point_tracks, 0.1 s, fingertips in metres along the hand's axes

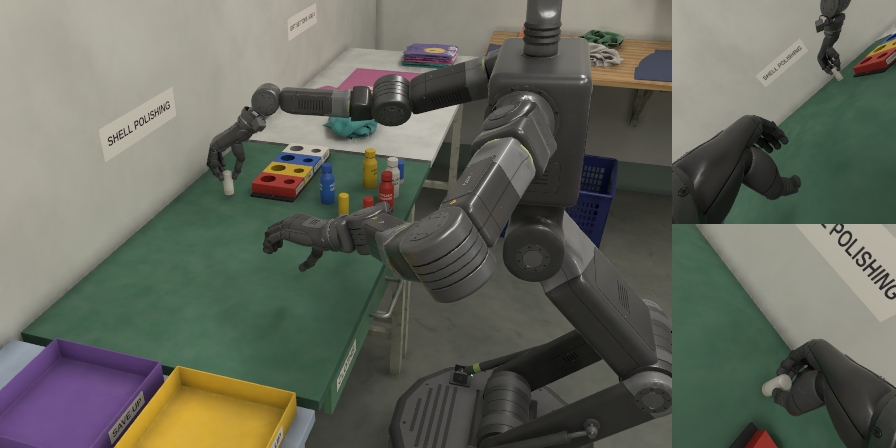R -276 -125 1643, -3 87 50, -100 2 -9, 17, tips 15 31 124, 21 63 125, 4 64 126, -12 58 122, -28 59 110. L -89 60 1266, -40 63 66, 75 65 -16, 51, tips 15 -14 124, 21 -80 126, 4 -79 126, -12 -80 121, -28 -82 109. Base. Camera 1553, -1 -87 -50
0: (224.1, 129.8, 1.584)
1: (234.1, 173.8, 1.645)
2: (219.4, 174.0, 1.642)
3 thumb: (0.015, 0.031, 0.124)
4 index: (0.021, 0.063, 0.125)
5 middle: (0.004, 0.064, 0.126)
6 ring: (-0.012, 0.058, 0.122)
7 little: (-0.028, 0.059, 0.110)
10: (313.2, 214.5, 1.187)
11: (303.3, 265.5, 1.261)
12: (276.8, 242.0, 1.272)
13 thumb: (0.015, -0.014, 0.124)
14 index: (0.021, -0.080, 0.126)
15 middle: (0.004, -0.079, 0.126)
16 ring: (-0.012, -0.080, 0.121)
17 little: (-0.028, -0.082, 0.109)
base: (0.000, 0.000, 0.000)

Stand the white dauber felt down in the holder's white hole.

0: (226.7, 120.4, 1.578)
1: (233.8, 165.0, 1.638)
2: (224.8, 165.1, 1.636)
3 thumb: (0.016, 0.043, 0.121)
4 index: (0.020, 0.056, 0.123)
5 middle: (0.004, 0.060, 0.124)
10: (313.3, 214.3, 1.187)
11: (303.4, 265.4, 1.261)
12: (276.9, 241.9, 1.272)
13 thumb: (0.015, -0.013, 0.124)
15 middle: (0.004, -0.080, 0.126)
16 ring: (-0.012, -0.081, 0.121)
17 little: (-0.027, -0.082, 0.109)
